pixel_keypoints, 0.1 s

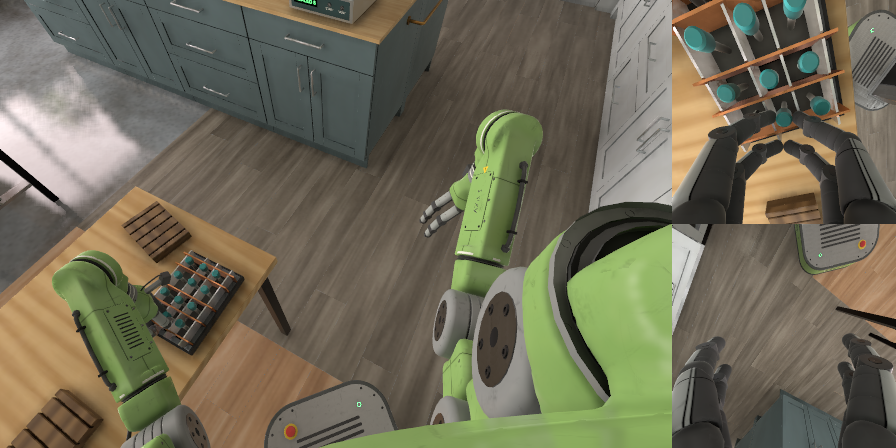R 277 -4 736, 0 54 84, -99 11 -8, 126, tips 18 -74 147, 18 74 147, -18 74 147, -18 -74 147. L -419 227 762, 0 54 84, 69 62 -39, 16, tips 19 16 147, 18 -16 148, -18 -8 144, -18 8 144. Base. Camera 1592, 0 -54 -84

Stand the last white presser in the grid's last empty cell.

R639446500 L295617500327653498318632502t500504500i500497500m500495501r500505501 B500500500
